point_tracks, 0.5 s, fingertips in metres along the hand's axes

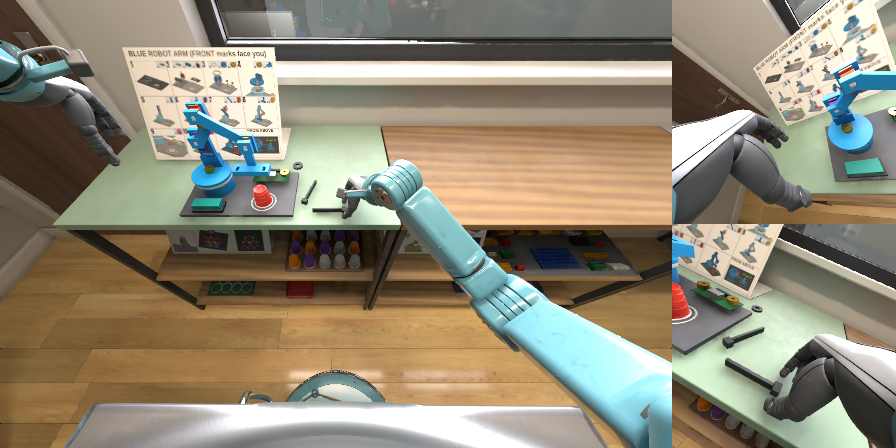R 25 -46 600, -34 56 75, -1 -80 59, 22, tips 15 21 124, 15 73 125, 6 44 74. L -406 -145 407, 0 59 81, 49 70 -52, 75, tips 15 -2 124, 24 -92 126, 6 -91 126. Base. Camera 1273, 0 -59 -80
0: (363.8, 173.2, 0.509)
1: (344.4, 212.0, 0.587)
2: (343.9, 200.0, 0.612)
3 thumb: (0.015, 0.021, 0.124)
4 index: (0.015, 0.073, 0.125)
5 middle: (0.006, 0.044, 0.074)
10: (42.0, 67.0, 0.311)
11: (111.0, 157.5, 0.383)
12: (112.4, 130.4, 0.432)
13 thumb: (0.015, -0.002, 0.124)
14 index: (0.024, -0.092, 0.126)
15 middle: (0.006, -0.091, 0.126)
base: (0.000, 0.000, 0.000)

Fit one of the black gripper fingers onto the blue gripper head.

0: (363.7, 174.6, 0.512)
1: (344.3, 211.6, 0.593)
2: (343.9, 202.2, 0.613)
3 thumb: (0.016, 0.027, 0.124)
4 index: (0.015, 0.065, 0.125)
5 middle: (0.006, 0.044, 0.075)
10: (42.0, 66.9, 0.311)
11: (111.0, 157.4, 0.383)
12: (112.4, 130.4, 0.432)
